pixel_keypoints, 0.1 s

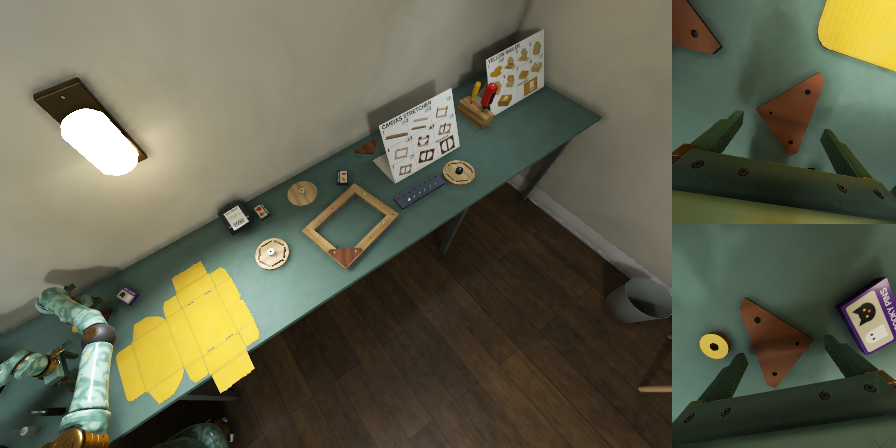R -998 379 1265, 9 51 86, 77 -59 26, 106. L -976 550 1143, 9 51 86, 61 65 -45, 108. Base. Camera 1999, -9 -51 -86

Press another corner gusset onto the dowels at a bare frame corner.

R238622500 L218710513249738512243694512 B500500500
